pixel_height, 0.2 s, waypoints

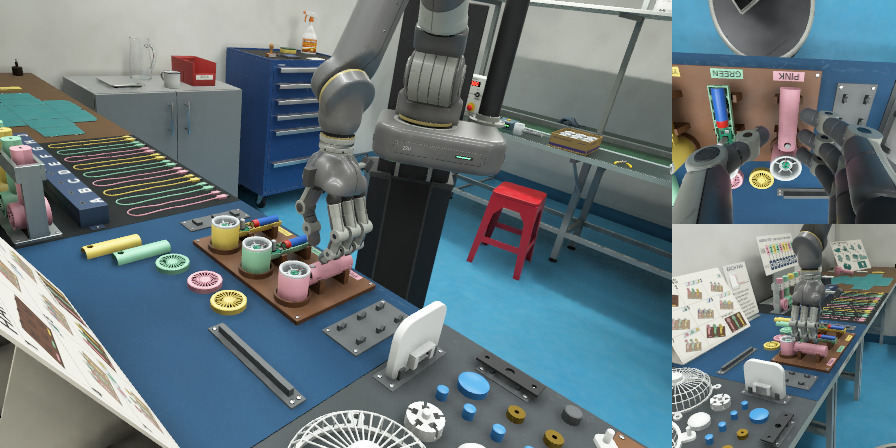R 32 406 794, 2 100 -1, 69 -2 -72, 38, tips 0 -32 175, 30 29 178, 0 30 178, -30 29 178. Base. Camera 502, 5 42 91, 99 -12 0

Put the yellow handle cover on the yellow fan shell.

R306229114500500500501t500500500i500499500m500500500r500501500 B500500500
